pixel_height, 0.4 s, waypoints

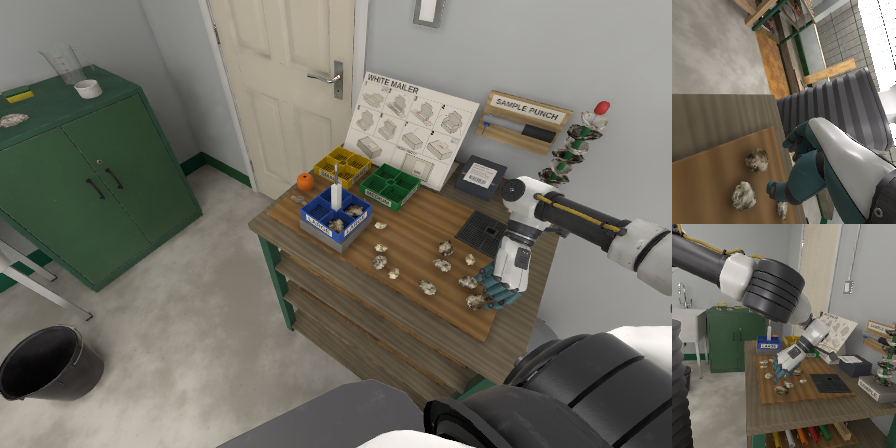R 336 619 333, -40 92 4, -5 2 -100, 36, tips 15 11 124, 15 82 126, 6 44 74, -10 40 66, -21 39 60. Base. Head -24 49. Camera 694, 0 76 65, 100 0 0

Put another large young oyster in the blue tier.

R476300034500493499501t500500500i500500500m500500500r500500500l500500500
